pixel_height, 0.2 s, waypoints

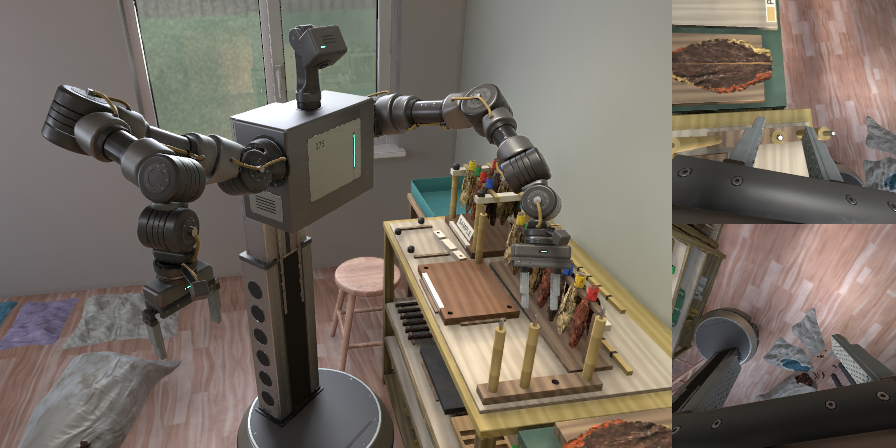R -276 596 753, 0 100 0, -62 0 -79, 110. L 401 665 911, -7 85 -52, -99 0 14, 46. Camera 931, -1 46 89, 100 3 0

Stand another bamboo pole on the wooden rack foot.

R188332334500500500500 L538305257500500500500
